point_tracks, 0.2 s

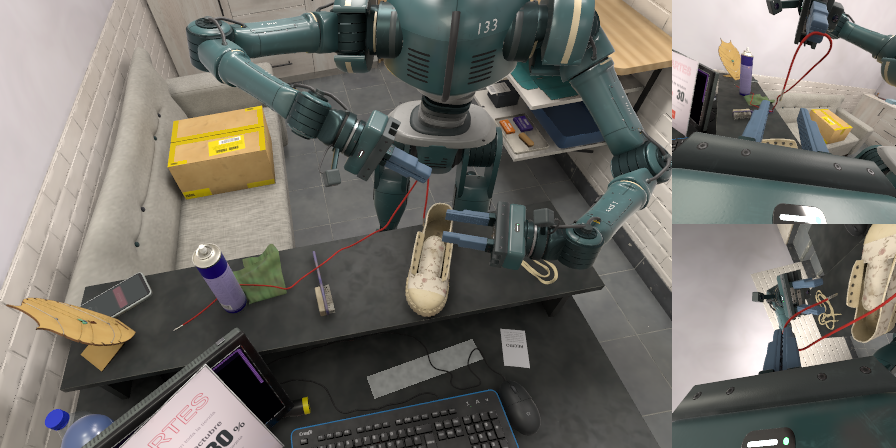R 143 -84 694, 89 44 9, -32 48 82, 1. L 206 4 748, -96 -16 24, 27 -78 57, 40. Base. Camera 785, -9 -61 -79
0: (356.9, 139.3, 0.683)
1: (424.1, 168.6, 0.685)
2: (418.0, 175.8, 0.703)
10: (521.3, 236.5, 0.719)
11: (452.0, 212.5, 0.765)
12: (448.0, 238.5, 0.731)
base: (0.000, 0.000, 0.000)

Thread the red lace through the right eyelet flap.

0: (356.8, 139.3, 0.683)
1: (423.9, 168.8, 0.686)
2: (418.1, 175.7, 0.702)
10: (510.2, 234.7, 0.717)
11: (440.5, 216.0, 0.761)
12: (437.5, 233.0, 0.736)
